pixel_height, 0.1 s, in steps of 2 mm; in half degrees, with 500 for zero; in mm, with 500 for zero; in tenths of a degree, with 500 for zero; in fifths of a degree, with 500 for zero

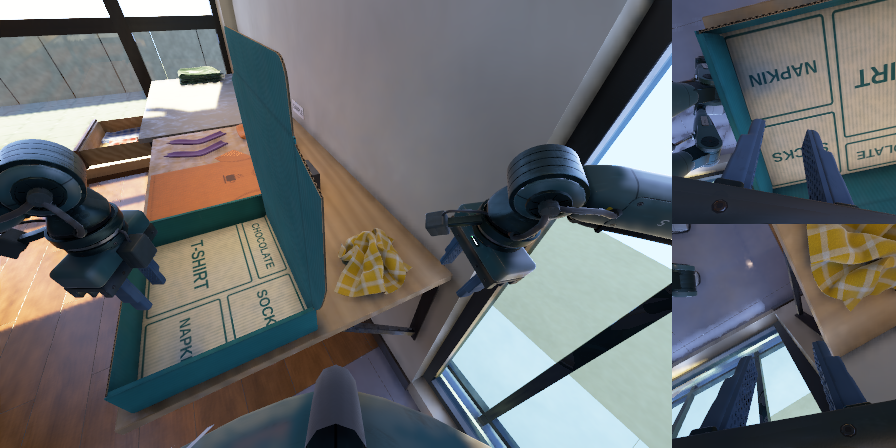R 202 348 268, -6 98 19, -20 -20 96, 50. L -293 343 233, 0 100 5, 0 -5 100, 34. Base. Head 0 41. Camera 1341, 0 66 75, 100 0 0

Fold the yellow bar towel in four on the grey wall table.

R450268495498517503497 L148289499 B500500500 E500500
